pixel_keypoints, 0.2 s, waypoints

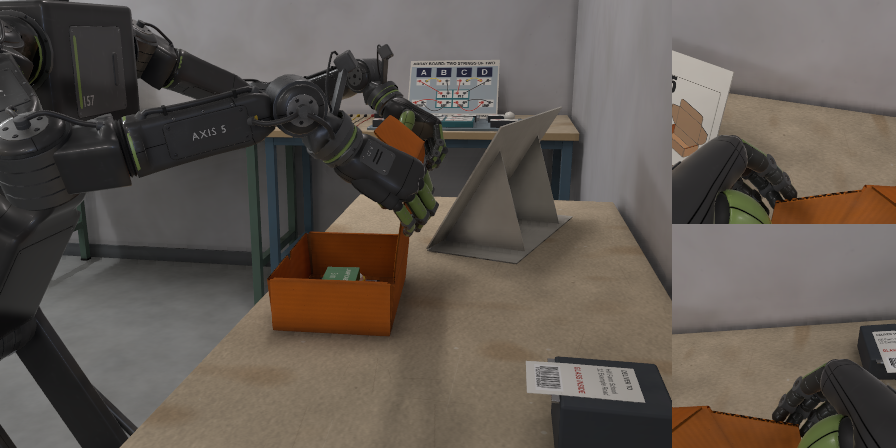R 91 -25 967, 20 53 82, 90 22 -37, 30, tips 15 21 124, 21 65 125, 4 66 125, -13 66 121, -27 69 109. L 158 -119 1312, -4 88 -48, -99 -10 -10, 22, tips 15 -27 124, 21 -63 125, 4 -63 125, -13 -61 122, -28 -67 109. Base. Camera 434, -2 -97 -25

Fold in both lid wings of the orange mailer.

R555390500550466499581476501t500499500i500496500m500496500r500496500l500495500 L583325500575400500593403500t500495500i500505500m500505500r500506500l500506500 B500500500
